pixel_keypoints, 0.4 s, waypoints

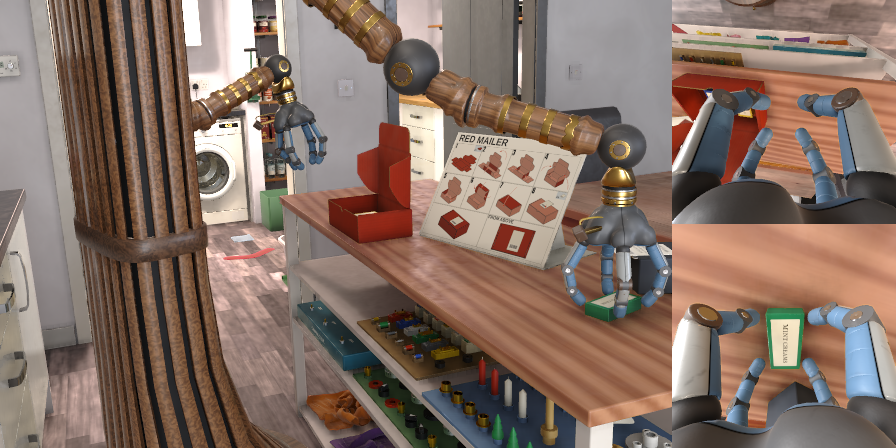R 519 136 1344, 4 97 25, 18 -25 95, 97, tips 0 -59 179, 58 0 179, 0 59 179, -58 0 179. L -89 -186 2142, 29 94 18, -88 18 44, 60, tips 0 40 179, 40 0 179, 0 -39 179, -39 0 179. Base. Camera 512, -5 -97 -24

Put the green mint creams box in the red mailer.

R777524502780634500768599504t500500500i500500500m500500500r501500500 L458347500458410500481401500t500500500i500500500m500500500r500500500 B500500500
